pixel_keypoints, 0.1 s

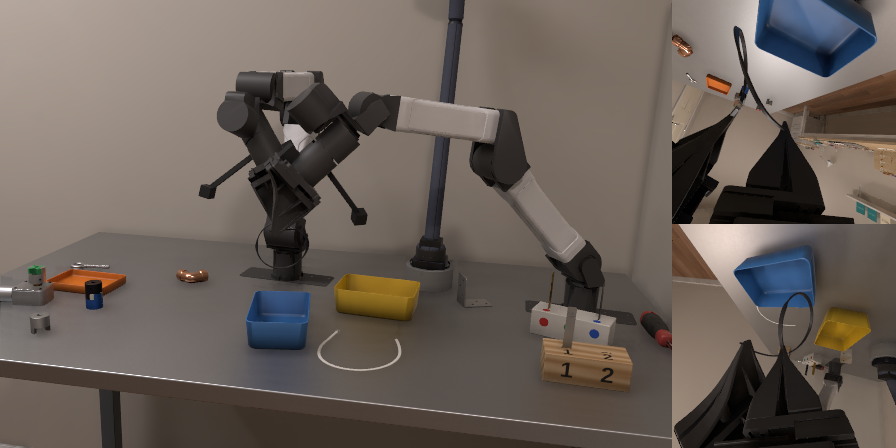R -106 -6 1119, 47 86 -21, 11 18 98, 0. L -95 10 1060, -74 67 5, 21 29 -93, 0. Camera 434, 3 -97 -23

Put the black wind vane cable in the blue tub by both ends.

R413411493445495496446498496 L496426498443502498442496498
